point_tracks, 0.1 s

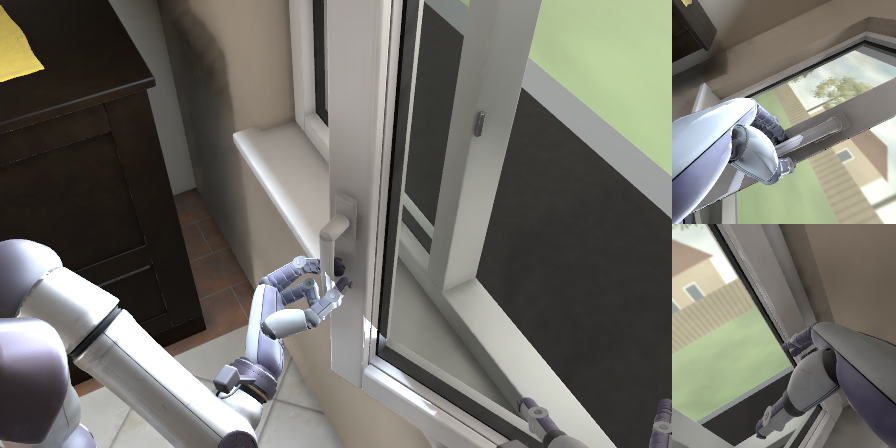R 248 182 674, 14 -37 92, 99 6 -13, 106, tips 16 -12 136, 28 115 137, 6 116 138, -18 116 134. L 1 67 894, 89 -45 5, 39 69 -61, 12, tips 17 -38 135, 24 -65 137, 6 -67 137, -11 -30 86. Camera 1948, 0 -66 -75
0: (626.1, 507.5, 0.564)
1: (528.6, 408.8, 0.683)
2: (665.8, 420.9, 0.666)
3: (0.016, -0.012, 0.136)
4: (0.028, 0.115, 0.137)
5: (0.006, 0.116, 0.138)
6: (-0.018, 0.116, 0.134)
10: (250.6, 319.9, 0.887)
11: (341.0, 285.6, 0.884)
12: (331.2, 267.0, 0.904)
13: (0.017, -0.038, 0.135)
14: (0.024, -0.065, 0.137)
15: (0.006, -0.067, 0.137)
16: (-0.011, -0.030, 0.086)

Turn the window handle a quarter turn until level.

10: (252.3, 319.4, 0.887)
11: (343.4, 286.5, 0.883)
12: (332.2, 265.3, 0.905)
13: (0.017, -0.035, 0.137)
14: (0.024, -0.068, 0.137)
15: (0.005, -0.067, 0.138)
16: (-0.011, -0.031, 0.088)
